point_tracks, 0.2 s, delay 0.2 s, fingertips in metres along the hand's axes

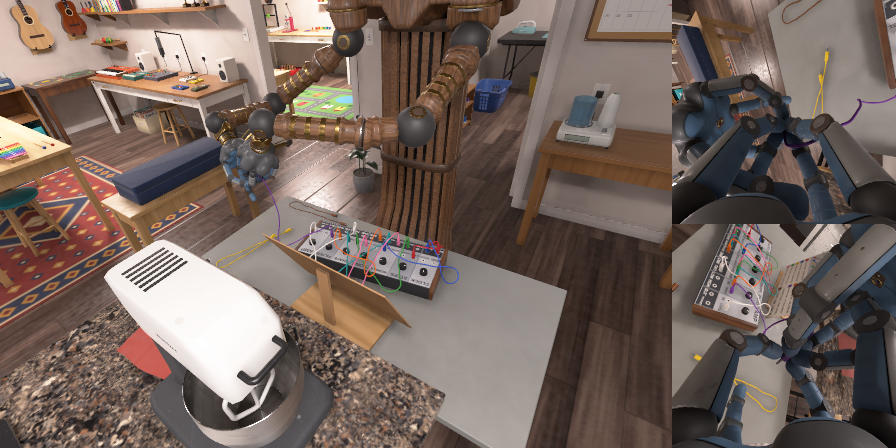R -286 -147 1230, 55 81 -21, -79 42 -45, 14, tips 0 -16 166, 111 0 179, 0 17 168, -110 0 179. L -279 -161 1207, -28 41 87, 95 28 17, 5, tips 0 12 178, 11 0 178, 0 -12 178, -14 0 179. Base. Camera 879, -9 -80 -59
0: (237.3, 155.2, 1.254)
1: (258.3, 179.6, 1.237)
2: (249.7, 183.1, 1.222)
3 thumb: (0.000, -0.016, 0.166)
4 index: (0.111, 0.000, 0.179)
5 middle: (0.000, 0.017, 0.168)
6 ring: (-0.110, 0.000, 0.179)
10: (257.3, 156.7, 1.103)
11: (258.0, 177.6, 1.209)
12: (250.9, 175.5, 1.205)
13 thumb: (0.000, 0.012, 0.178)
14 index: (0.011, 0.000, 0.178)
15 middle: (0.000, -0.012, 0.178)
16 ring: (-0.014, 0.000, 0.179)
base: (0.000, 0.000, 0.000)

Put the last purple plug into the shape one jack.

0: (233.8, 152.2, 1.272)
1: (255.9, 175.7, 1.257)
2: (244.5, 180.3, 1.237)
3 thumb: (0.000, -0.025, 0.163)
4 index: (0.144, 0.000, 0.159)
5 middle: (0.000, 0.026, 0.163)
6 ring: (-0.145, 0.000, 0.158)
10: (260.5, 158.9, 1.088)
11: (260.2, 179.7, 1.194)
12: (254.4, 178.0, 1.191)
13 thumb: (0.000, -0.008, 0.165)
14 index: (-0.017, -0.001, 0.158)
15 middle: (0.000, 0.018, 0.156)
16 ring: (0.018, 0.000, 0.156)
